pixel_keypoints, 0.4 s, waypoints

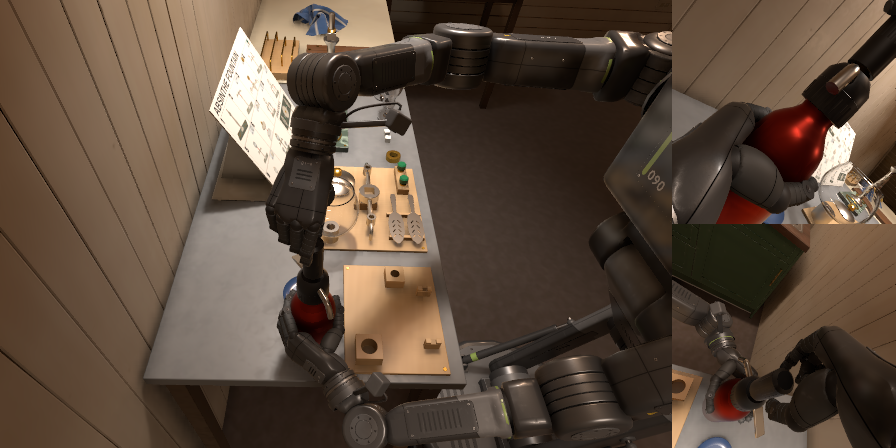R -34 30 599, -4 67 74, -24 71 -66, 21, tips 15 21 124, 15 72 125, 6 43 73, -10 40 65, -22 40 58. L -41 140 749, 4 -73 68, 96 21 17, 53, tips 31 -11 122, 22 -85 124, 4 -75 128, -12 -78 122, -27 -89 109. Base. Camera 762, 4 -67 -74

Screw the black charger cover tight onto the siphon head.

R475438501475517498475547501t500501501i500500500m500500502r500500501l501499502 L473718514494626510462619515t490454487i498525497m501524492r500505499l500502501 B500500500
